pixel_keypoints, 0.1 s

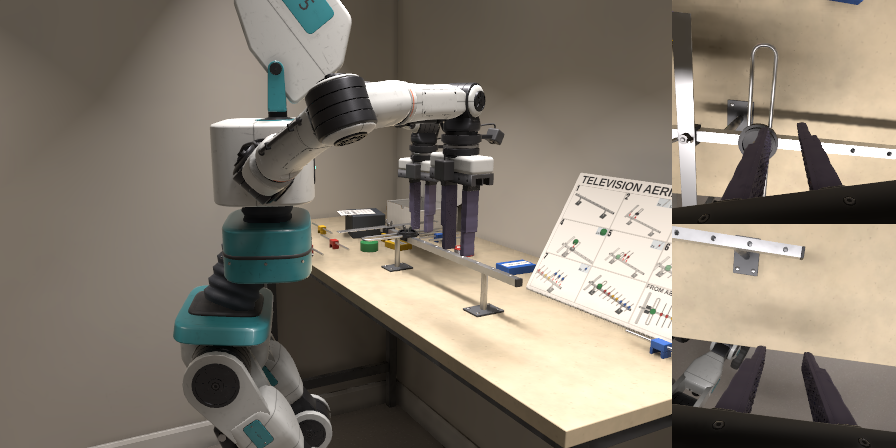R 222 39 1099, 1 98 21, 41 19 -89, 46. L 215 4 1510, 1 98 21, 62 16 -77, 34. Base. Camera 452, -1 -98 -21

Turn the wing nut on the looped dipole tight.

R622433499610525500631537500 L578431490584506493571501488 B500500500
